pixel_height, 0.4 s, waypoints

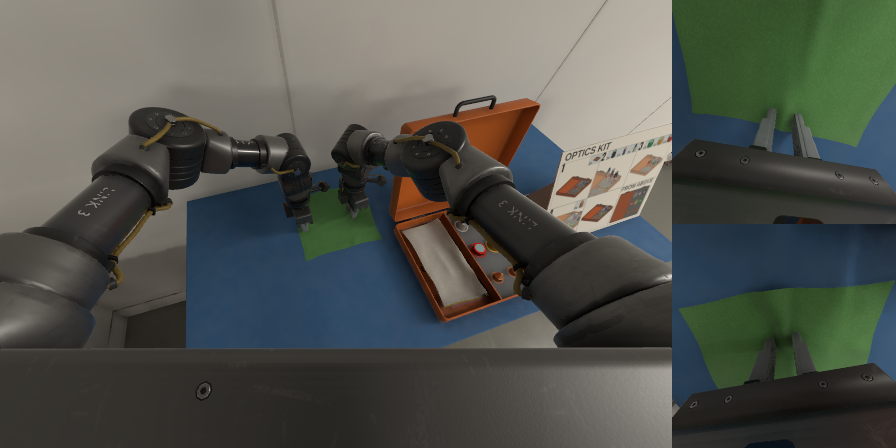R 52 681 490, 0 100 0, 41 0 -91, 23. L -105 681 437, 0 100 0, 32 0 -95, 23. Base. Head 0 57. Camera 694, 0 84 54, 100 0 0

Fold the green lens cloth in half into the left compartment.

R350211010500500500494 L303224010500500499494 B500500500
